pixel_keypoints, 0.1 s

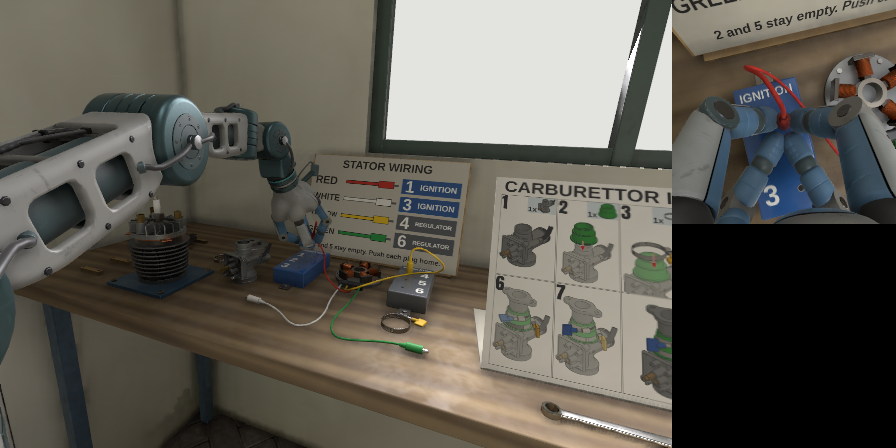R -62 39 795, 26 75 61, 21 57 -79, 10, tips 0 -19 157, 18 0 156, 0 10 154, -10 0 154. Base. Camera 316, 4 -97 -25

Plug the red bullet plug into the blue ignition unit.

R455469507473524501475532511t500510496i488500494m500493496r507500496 B500500500
